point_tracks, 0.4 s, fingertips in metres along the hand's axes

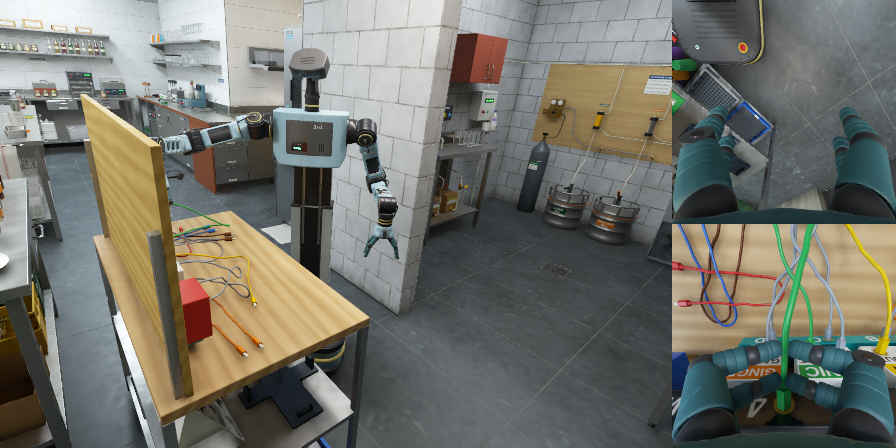R -614 -51 1281, -4 91 40, 60 34 -72, 2, tips 19 -8 109, 19 10 110, -19 8 108, -19 -9 109. L 193 125 1547, -5 92 39, 100 7 -3, 112, tips 19 66 131, 19 -66 131, -19 -66 131, -19 66 131. Base. Camera 1540, 5 -92 -39
0: (155.2, 175.7, 1.233)
1: (159.9, 207.6, 1.289)
2: (161.5, 209.6, 1.273)
3 thumb: (0.019, -0.008, 0.109)
4 index: (0.019, 0.010, 0.110)
5 middle: (-0.019, 0.008, 0.108)
6 ring: (-0.019, -0.009, 0.109)
10: (383.3, 226.5, 1.500)
11: (395.9, 253.5, 1.545)
12: (364.9, 251.2, 1.550)
13 thumb: (0.019, 0.066, 0.131)
14 index: (0.019, -0.066, 0.131)
15 middle: (-0.019, -0.066, 0.131)
16 ring: (-0.019, 0.066, 0.131)
base: (0.000, 0.000, 0.000)

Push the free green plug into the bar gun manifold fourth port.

0: (156.4, 175.6, 1.235)
1: (161.2, 207.6, 1.291)
2: (162.7, 209.4, 1.277)
3 thumb: (0.019, 0.007, 0.094)
4 index: (0.019, -0.013, 0.086)
5 middle: (-0.019, -0.013, 0.087)
6 ring: (-0.019, 0.012, 0.087)
10: (383.0, 226.5, 1.500)
11: (395.6, 253.5, 1.544)
12: (364.6, 251.2, 1.549)
